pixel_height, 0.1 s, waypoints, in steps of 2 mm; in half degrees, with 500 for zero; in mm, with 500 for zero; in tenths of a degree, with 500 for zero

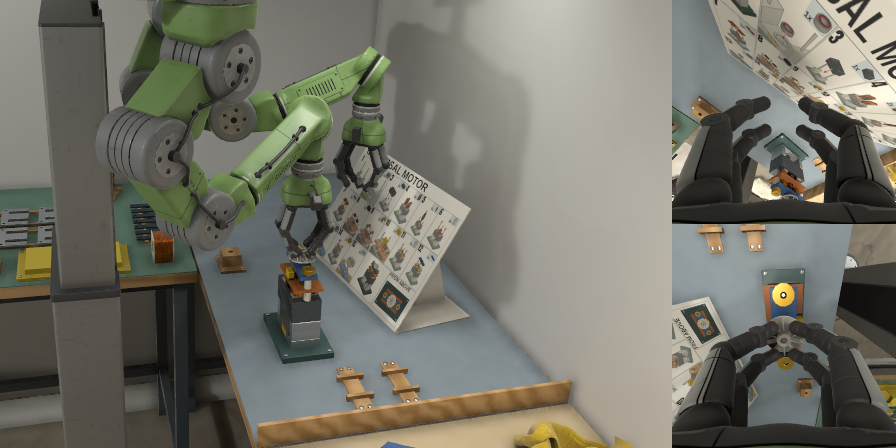R -18 693 1408, 0 100 0, -96 0 -29, 11, tips 18 -13 146, 18 13 146, -18 13 146, -18 -13 146. L 98 663 1687, 0 100 0, 90 0 -45, 30, tips 19 23 147, 18 -23 147, -18 -23 147, -18 23 147. Base. Camera 1703, 3 42 91, 100 -7 0

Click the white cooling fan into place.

R301253496500500500501t500500501i500500500m500501501r500500500 L359180520500499501499i500500500m500501500r500499500 B500500500
